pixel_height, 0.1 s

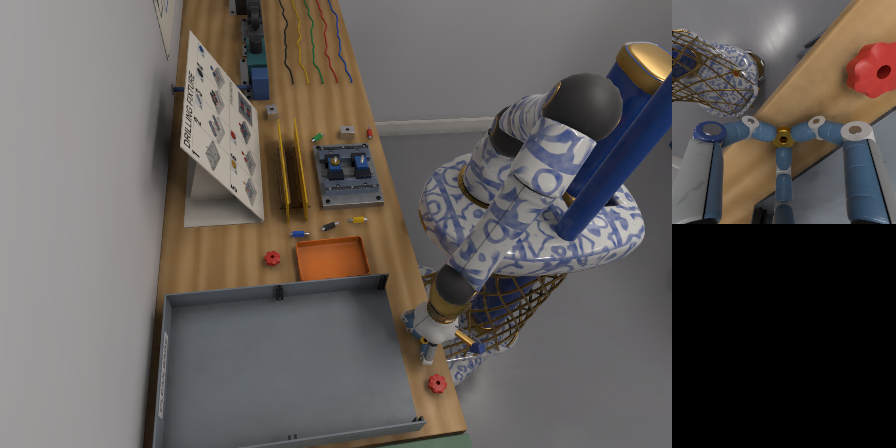R 257 917 395, 0 100 0, -94 0 -34, 18, tips 0 -18 131, 15 8 131, -14 8 131. Base. Camera 910, 6 79 61, 100 -7 0

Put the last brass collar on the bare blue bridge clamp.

R423340000500500500485t500512492i483491487m517491487
